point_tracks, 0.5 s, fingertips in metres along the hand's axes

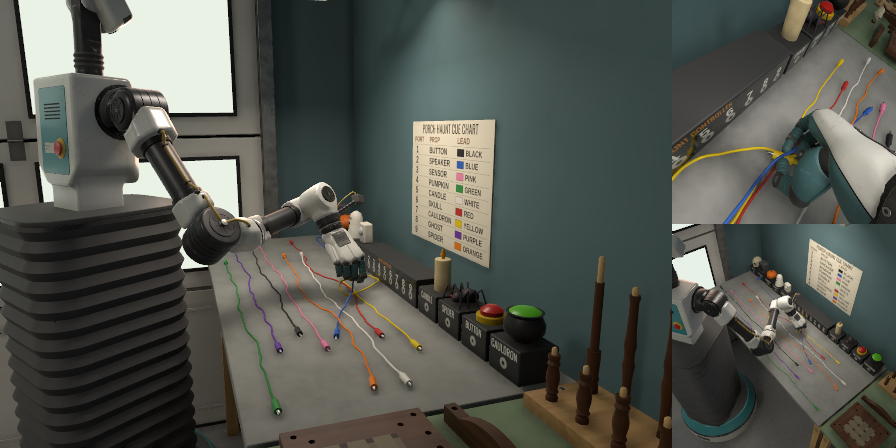R 47 142 1281, 13 89 45, 49 33 -80, 1, tips 17 35 106, 18 58 108, 7 45 63, -10 43 56, -22 42 51. Base. Camera 419, -2 -98 -19
0: (347.9, 237.9, 1.228)
1: (351.4, 277.8, 1.290)
2: (355.7, 281.4, 1.273)
3 thumb: (0.017, 0.035, 0.106)
4 index: (0.018, 0.058, 0.108)
5 middle: (0.007, 0.045, 0.063)
6 ring: (-0.010, 0.043, 0.056)
7 little: (-0.022, 0.042, 0.051)
base: (0.000, 0.000, 0.000)

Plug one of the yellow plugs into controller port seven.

0: (358.3, 248.1, 1.206)
1: (366.1, 289.2, 1.262)
2: (368.9, 292.8, 1.244)
3 thumb: (0.018, 0.045, 0.102)
4 index: (0.020, 0.049, 0.104)
6 ring: (-0.010, 0.042, 0.056)
7 little: (-0.021, 0.042, 0.051)
